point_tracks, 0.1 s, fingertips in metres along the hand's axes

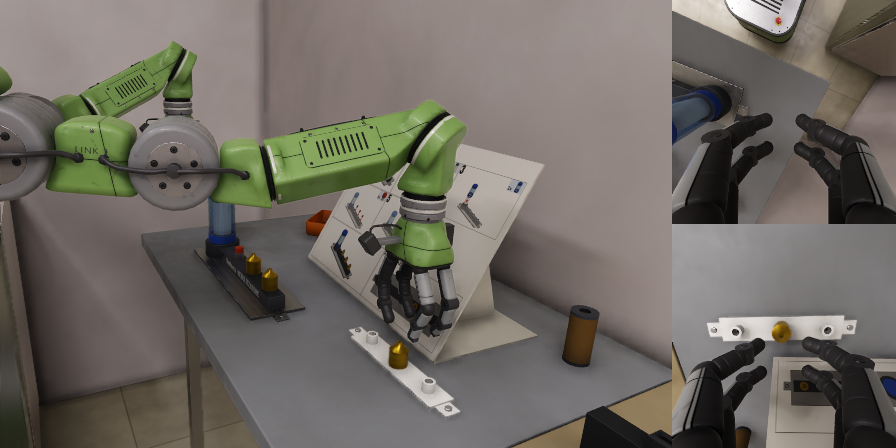R 106 133 759, -5 95 29, -48 -28 83, 41, tips 18 -28 147, 18 28 147, -18 29 147, -18 -29 147. L -342 -91 1213, -3 95 30, -76 -22 61, 25, tips 19 20 146, 18 -21 147, -18 -20 147, -18 20 146. Base. Camera 418, 4 -95 -30
0: (418.8, 237.0, 0.724)
1: (424.5, 328.4, 0.734)
2: (398.4, 309.9, 0.785)
3 thumb: (0.018, -0.028, 0.147)
4 index: (0.018, 0.028, 0.147)
5 middle: (-0.018, 0.029, 0.147)
6 ring: (-0.018, -0.029, 0.147)
10: (178.1, 127.3, 1.177)
11: (175.0, 180.0, 1.226)
12: (186.9, 183.6, 1.199)
13 thumb: (0.019, 0.020, 0.146)
14 index: (0.018, -0.021, 0.147)
15 middle: (-0.018, -0.020, 0.147)
16 ring: (-0.018, 0.020, 0.146)
base: (0.000, 0.000, 0.000)

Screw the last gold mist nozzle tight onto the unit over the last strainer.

0: (418.3, 242.0, 0.725)
1: (423.9, 333.3, 0.735)
2: (397.8, 314.5, 0.785)
14 index: (0.018, -0.020, 0.147)
16 ring: (-0.018, 0.019, 0.147)
